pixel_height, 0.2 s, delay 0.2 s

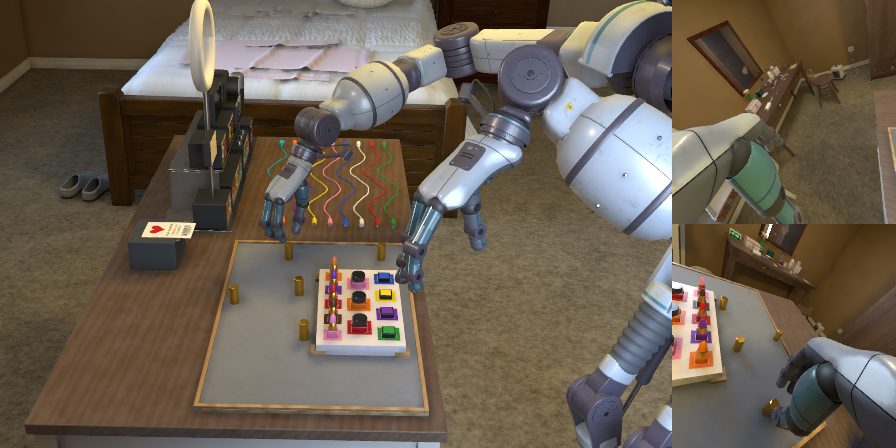R -99 877 1661, 0 100 0, -71 0 -71, 31, tips 22 33 153, 33 83 155, 9 84 154. L 154 531 937, 0 100 0, 74 0 67, 119, tips 22 14 152, 30 -130 154, 6 -130 154. Camera 962, 1 46 89, 100 -2 0

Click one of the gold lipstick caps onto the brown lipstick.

R287231079500500500501t500500500i500499500m500500500 L444255432
